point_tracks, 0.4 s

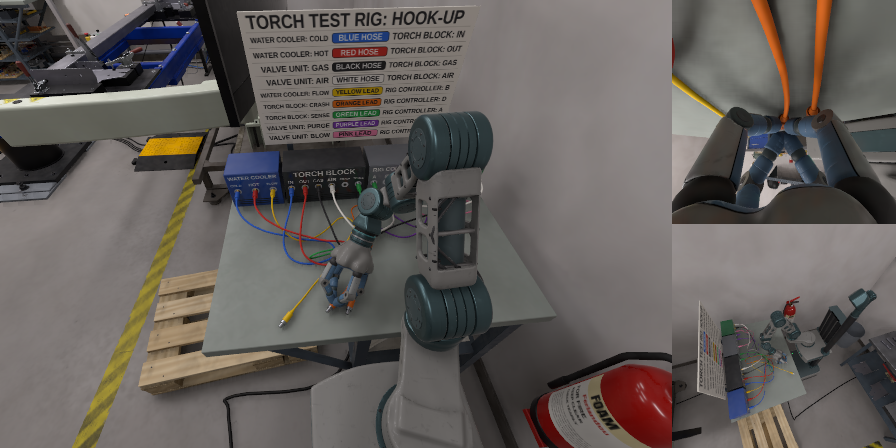R -1 192 710, -38 92 12, 34 26 -91, 7, tips 0 -17 155, 14 0 155, 0 9 151, -8 0 151. Base. Head -6 49. Camera 687, 0 -66 -75
0: (352.9, 256.2, 0.695)
1: (332.8, 296.5, 0.722)
2: (336.4, 301.9, 0.698)
3: (0.000, -0.017, 0.155)
4: (0.014, 0.000, 0.155)
5: (0.000, 0.009, 0.151)
6: (-0.008, 0.000, 0.151)
base: (0.000, 0.000, 0.000)
head: (-0.100, 0.849)

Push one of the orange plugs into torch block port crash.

0: (353.3, 253.4, 0.686)
1: (331.0, 291.6, 0.725)
2: (338.4, 302.6, 0.676)
3: (0.000, -0.027, 0.158)
4: (0.027, 0.000, 0.158)
5: (0.000, 0.026, 0.157)
6: (-0.026, 0.000, 0.158)
head: (-0.101, 0.849)
